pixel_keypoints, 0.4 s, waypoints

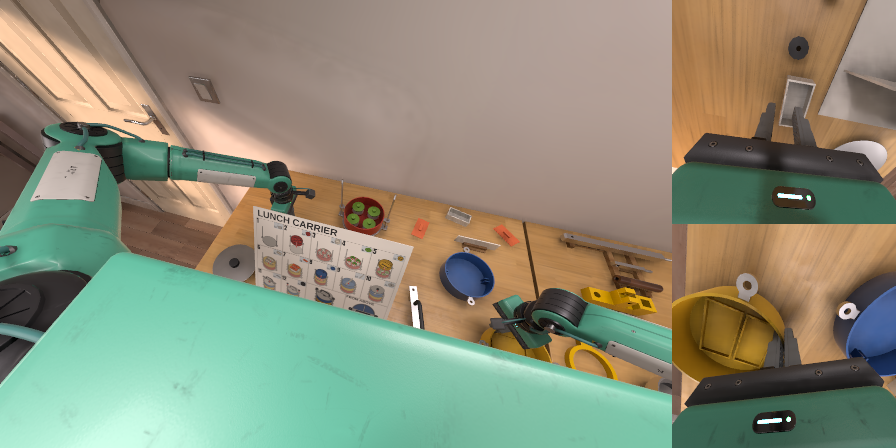R 452 290 630, 0 54 84, -32 -80 51, 3. L -169 -22 821, 0 54 84, -25 81 -52, 25. Base. Camera 738, 0 -54 -84

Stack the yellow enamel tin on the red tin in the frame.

R681564397651595416647586410 L447458500 B500500500
